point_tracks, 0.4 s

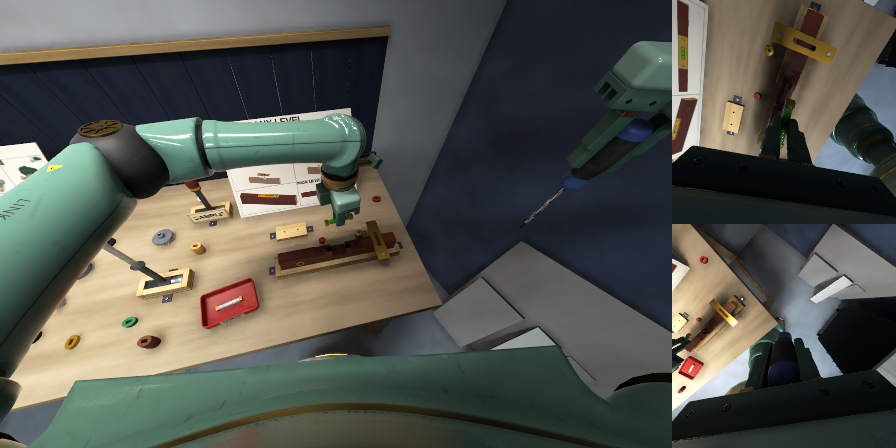R 353 -88 303, 2 58 82, 97 19 -16, 29. L 7 -14 532, 0 58 81, 33 77 -55, 10. Base. Head -4 54. Camera 627, 0 -58 -81
0: (717.2, 51.2, 0.205)
1: (574.9, 155.4, 0.307)
2: (616.8, 160.5, 0.299)
10: (338.5, 179.9, 0.434)
11: (340.0, 222.0, 0.524)
12: (335.8, 212.5, 0.540)
base: (0.000, 0.000, 0.000)
head: (-0.063, 0.950)

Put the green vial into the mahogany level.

0: (717.6, 50.9, 0.205)
1: (587.3, 156.7, 0.305)
2: (604.3, 158.8, 0.301)
10: (337.9, 211.0, 0.511)
11: (338.9, 242.7, 0.601)
12: (336.9, 234.3, 0.617)
head: (-0.064, 0.949)
